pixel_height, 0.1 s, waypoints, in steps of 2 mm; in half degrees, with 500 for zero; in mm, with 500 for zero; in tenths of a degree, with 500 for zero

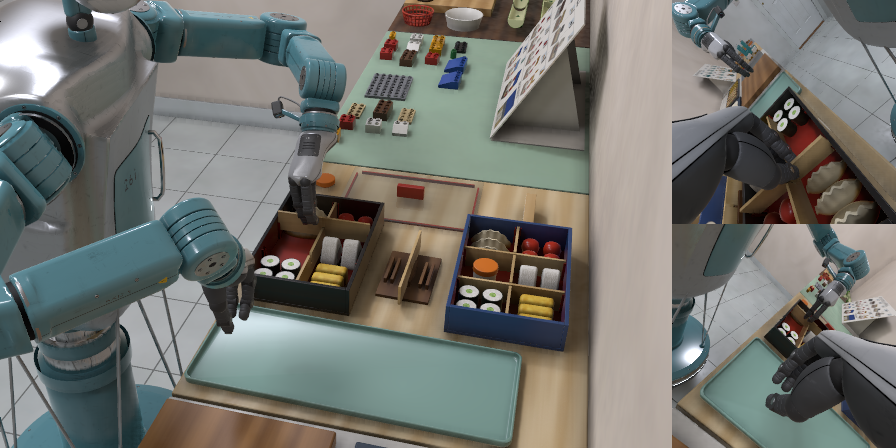R -141 679 801, 0 100 0, 23 0 97, 14, tips 15 32 124, 21 61 126, 4 61 125. L -50 726 1118, 7 99 -7, 22 5 97, 0, tips 15 -40 124, 21 -54 126, 4 -55 125. Base. Camera 1590, 0 55 83, 100 1 0

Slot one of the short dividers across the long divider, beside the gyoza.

R231315456500500500501t500500500i500501500m500500499 L308218427500500500501t501490497i500508497m500503499 B500500500
